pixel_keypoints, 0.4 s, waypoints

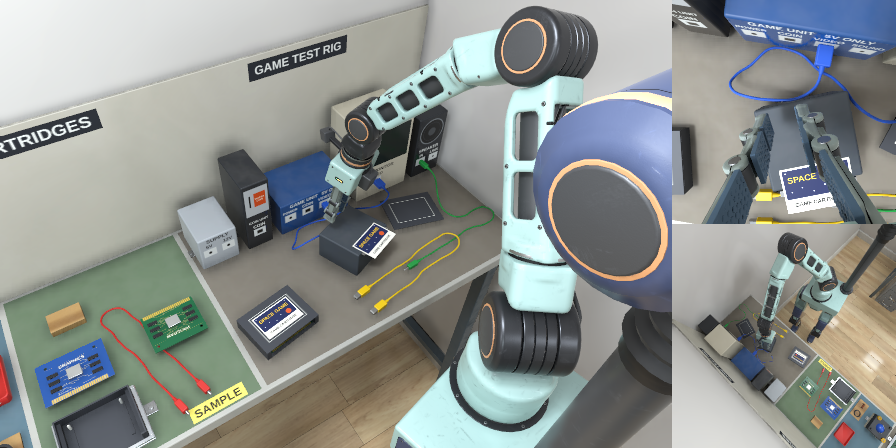R -1 -34 1159, -21 53 82, 54 -63 55, 26. Base. Camera 965, 3 -68 -73

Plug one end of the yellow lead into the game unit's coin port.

R528453469512520463512494467 B500500500
